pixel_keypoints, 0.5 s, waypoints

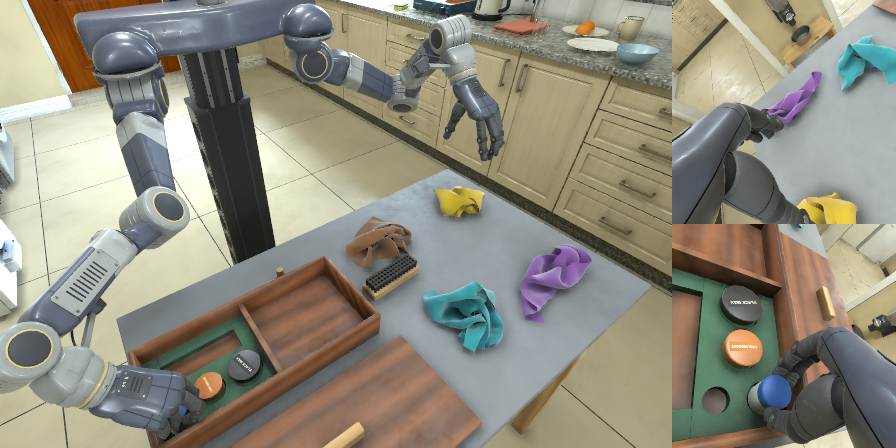R -250 295 582, 3 76 65, 100 -7 4, 27, tips 14 24 125, 23 68 126, 7 65 125, -10 43 56, -22 42 51. L 298 -182 858, 3 76 65, -53 -54 65, 96, tips 15 12 123, 21 -106 124, 4 -106 125, -13 -107 122, -28 -104 102. Base. Camera 654, -3 -76 -65

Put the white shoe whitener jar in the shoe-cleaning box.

R313725505329784505350781504t501515497i499491498m500496498r500500500l500500500 L639303500 B500500500
